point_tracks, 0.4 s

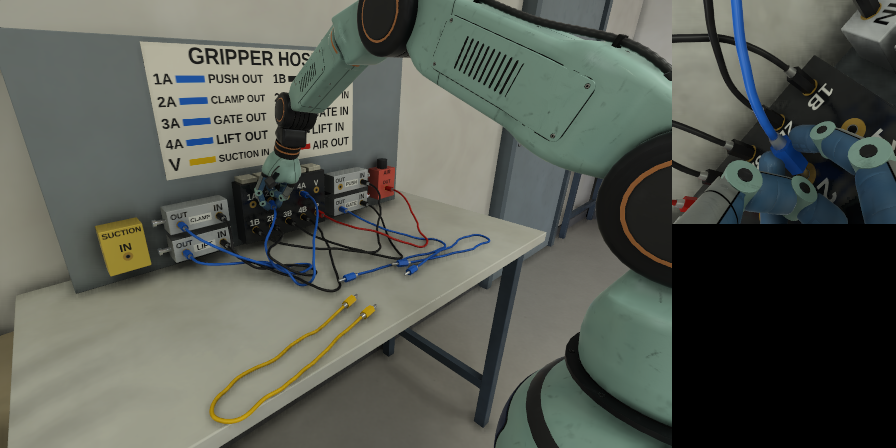R -159 -49 902, -29 77 57, -72 -57 41, 19, tips 0 28 100, 14 5 145, -9 -5 138. Base. Camera 413, -1 -93 -37
0: (282.5, 163.4, 0.833)
1: (277.9, 208.2, 0.894)
2: (268.1, 199.9, 0.910)
3: (0.000, 0.028, 0.100)
4: (0.014, 0.005, 0.145)
5: (-0.009, -0.005, 0.138)
base: (0.000, 0.000, 0.000)

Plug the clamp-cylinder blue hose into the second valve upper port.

0: (283.7, 159.6, 0.838)
1: (278.5, 203.8, 0.898)
2: (272.2, 199.1, 0.908)
4: (-0.004, 0.000, 0.136)
5: (0.005, -0.002, 0.133)
